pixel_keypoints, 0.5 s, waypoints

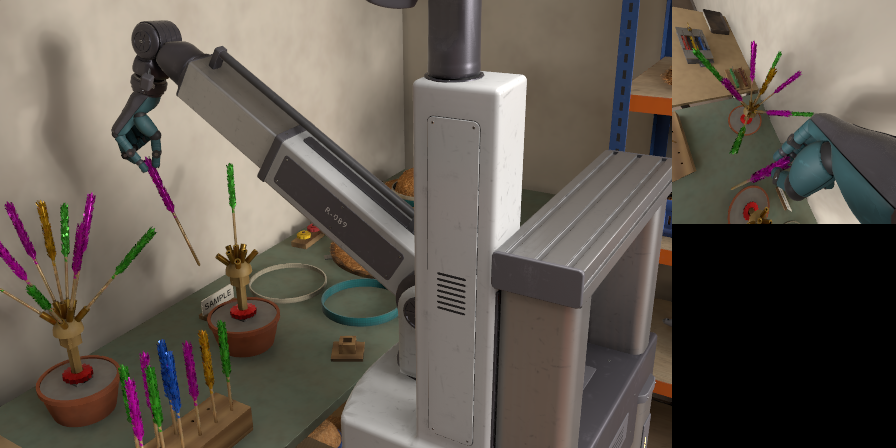R -352 -114 1463, 36 87 34, -93 29 23, 7, tips 15 36 122, 23 57 122, 7 60 123, -9 30 73, -18 31 65. Base. Camera 1696, -5 -92 -40

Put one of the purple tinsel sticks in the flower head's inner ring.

R307293639336368624328372626t500502499i500499500m500499500r499500499l501500500 B500500500
